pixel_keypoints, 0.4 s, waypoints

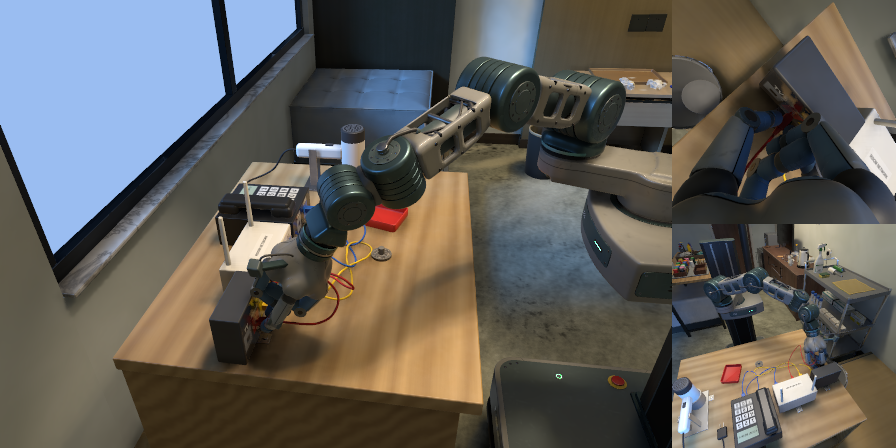R -107 151 853, -46 72 52, 10 -54 84, 8, tips 0 -16 160, -16 0 127, 0 11 157, 23 0 96. Camera 638, -3 -84 -54

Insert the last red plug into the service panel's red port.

R463561503431644500434624505t500487499i496500496m500508500r501500502
